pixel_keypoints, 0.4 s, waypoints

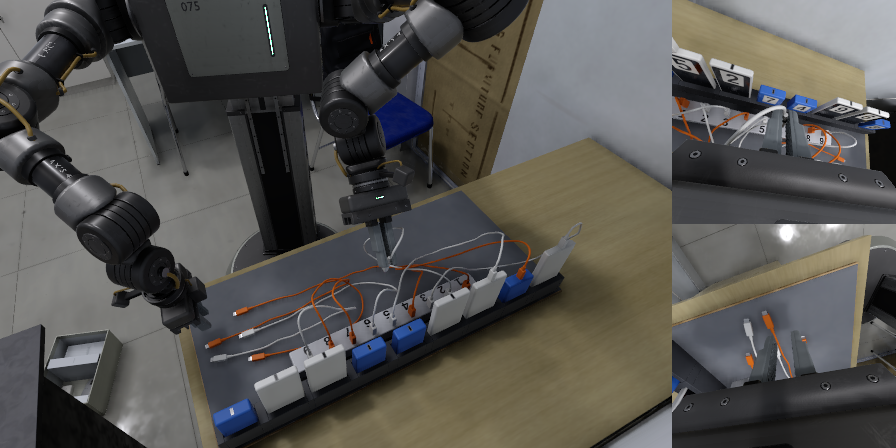R -260 184 792, 19 57 80, -36 -72 60, 20. L 88 60 702, 22 97 6, -91 23 -35, 7. Base. Camera 1529, -5 -67 -74

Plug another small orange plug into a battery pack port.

R347618522369678511365653512 L574478480593582472603576467 B500500500
